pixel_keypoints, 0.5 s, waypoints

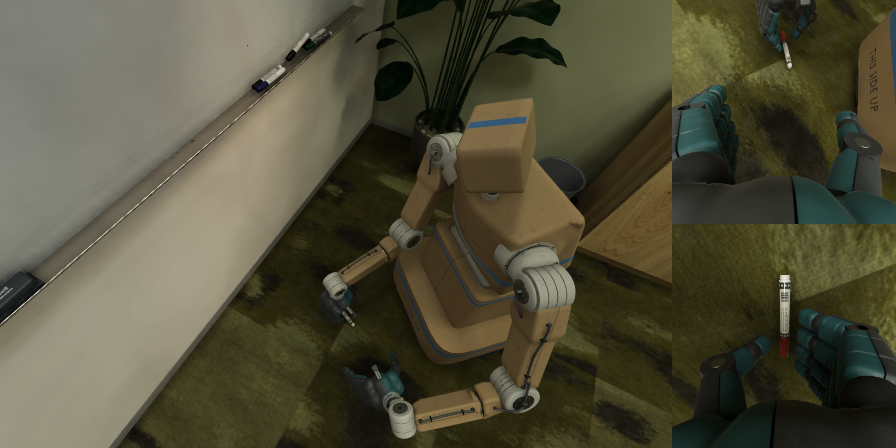R 18 361 1485, 8 51 86, -79 56 -26, 38, tips 0 -33 181, 43 30 184, 14 30 184, -14 30 184, -43 30 184. L 135 528 1231, -21 -13 97, 88 -46 13, 156, tips 0 93 180, 43 -90 184, 14 -90 184, -14 -90 184, -43 -90 184. Camera 1478, 1 -57 -82

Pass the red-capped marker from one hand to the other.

R503610511507619508499628509t500504499i500497500m500497500r500497500l500497500 L547744500t500500500i500500500m500500500r500500500l500500500
